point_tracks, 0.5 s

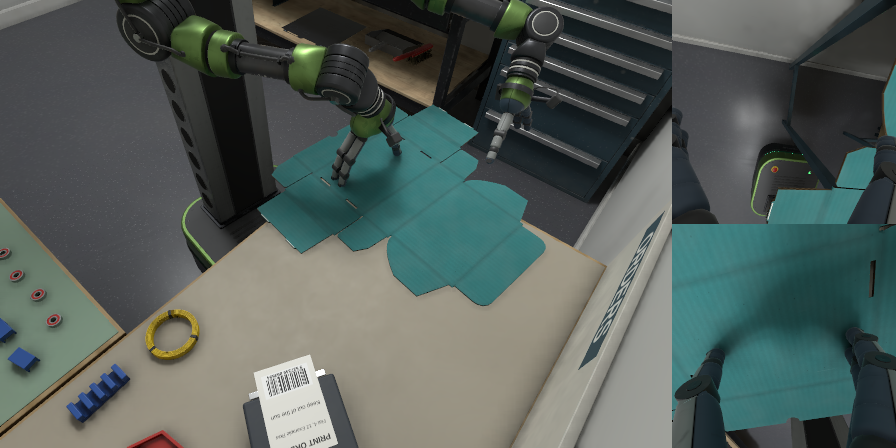R 68 -126 883, -1 64 77, -83 42 -36, 126, tips 0 -76 145, 12 75 146, -12 76 146. L 379 -172 946, 5 82 58, -60 48 -63, 126, tips 0 103 127, 12 -102 129, -12 -102 129. Base. Camera 1447, 2 -62 -78
0: (372.0, 113.7, 0.791)
1: (395.3, 149.5, 0.910)
2: (338.7, 175.8, 0.857)
3: (0.000, -0.076, 0.145)
4: (0.012, 0.075, 0.146)
5: (-0.012, 0.076, 0.146)
10: (516.3, 92.1, 0.876)
11: (493.6, 158.5, 0.899)
12: (516.7, 134.2, 0.992)
13: (0.000, 0.103, 0.127)
14: (0.012, -0.102, 0.129)
15: (-0.012, -0.102, 0.129)
base: (0.000, 0.000, 0.000)

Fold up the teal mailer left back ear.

0: (356.5, 105.4, 0.832)
1: (389.8, 151.2, 0.918)
2: (338.3, 173.1, 0.867)
3: (0.000, -0.071, 0.147)
4: (0.012, 0.067, 0.149)
5: (-0.012, 0.062, 0.151)
10: (512.0, 105.1, 0.893)
11: (488.5, 169.6, 0.913)
12: (512.3, 146.4, 1.007)
